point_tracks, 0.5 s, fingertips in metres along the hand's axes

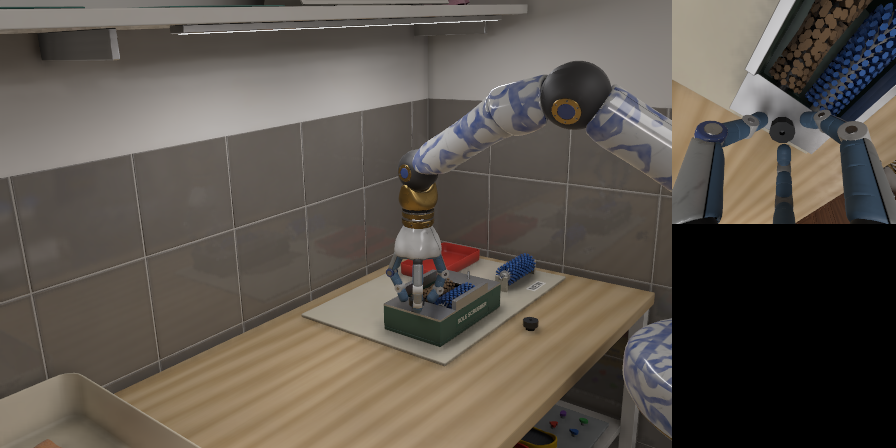R 156 143 1261, 3 96 29, 80 15 -58, 43, tips 0 -29 146, 26 15 146, -26 15 147. Base. Camera 586, -4 -96 -28
0: (416.9, 238.0, 1.225)
1: (402.4, 294.0, 1.279)
2: (431.3, 301.1, 1.242)
3 thumb: (0.000, -0.029, 0.146)
4 index: (0.026, 0.015, 0.146)
5 middle: (-0.026, 0.015, 0.147)
base: (0.000, 0.000, 0.000)

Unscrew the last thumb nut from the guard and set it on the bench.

0: (416.7, 238.4, 1.225)
1: (407.0, 295.5, 1.273)
2: (426.2, 300.2, 1.249)
3 thumb: (0.000, -0.021, 0.146)
4 index: (0.018, 0.010, 0.146)
5 middle: (-0.017, 0.010, 0.147)
